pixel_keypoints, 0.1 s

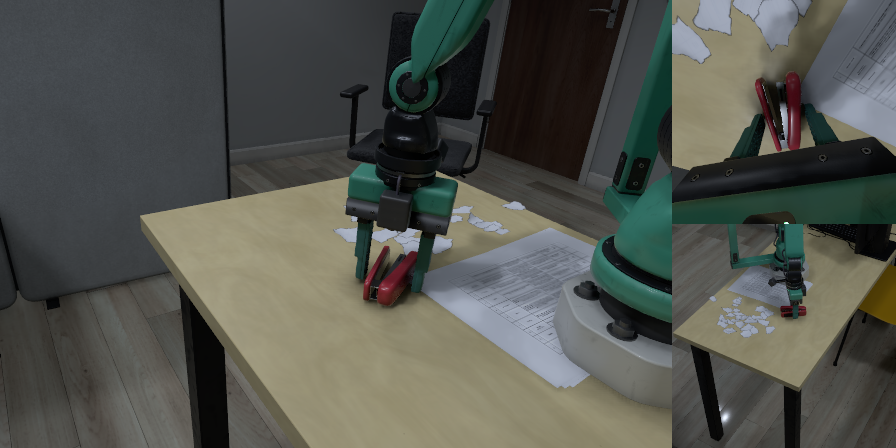R 63 58 589, -8 89 44, 95 21 -24, 56. Camera 1068, 6 -90 -43

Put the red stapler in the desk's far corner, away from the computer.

R567430499532564494574579505
